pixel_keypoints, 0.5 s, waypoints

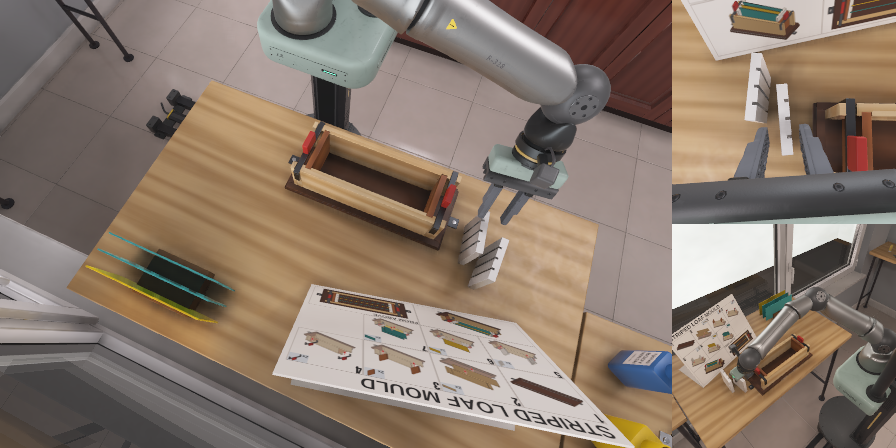R 290 -19 610, -14 69 71, -95 -29 9, 31. Base. Camera 701, 1 -33 -94

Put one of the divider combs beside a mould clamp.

R677436562657514554632502554 B500500500
